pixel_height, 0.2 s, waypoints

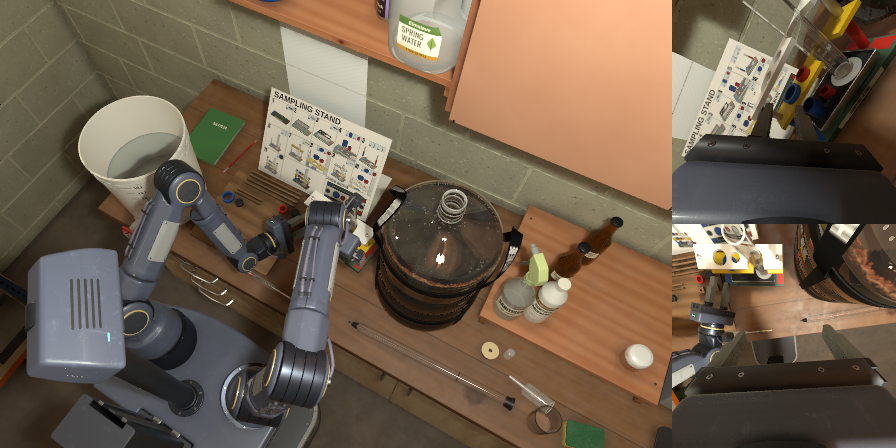R -18 1092 505, 9 98 15, 84 0 -55, 109. L -117 1316 698, 77 22 60, 13 86 -49, 31. Base. Camera 1448, -2 89 46, 100 2 0

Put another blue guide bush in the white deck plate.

R340262360499500500500 L295218124466496496500 B500500500
